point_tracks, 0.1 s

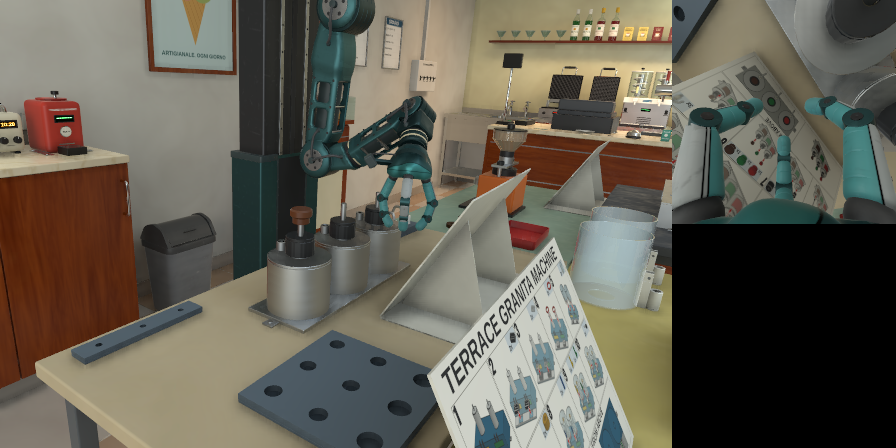R 142 -3 1000, -9 99 10, 19 -8 98, 57, tips 0 -37 152, 32 18 153, -32 18 152. Base. Camera 1246, 5 -95 -29
0: (409.5, 163.9, 0.988)
1: (402.2, 223.0, 0.963)
2: (404.1, 220.2, 1.038)
3: (0.000, -0.037, 0.152)
4: (0.032, 0.018, 0.153)
5: (-0.032, 0.018, 0.152)
base: (0.000, 0.000, 0.000)

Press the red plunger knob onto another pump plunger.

0: (422.0, 165.1, 1.029)
1: (419.1, 222.3, 1.004)
2: (415.7, 218.9, 1.080)
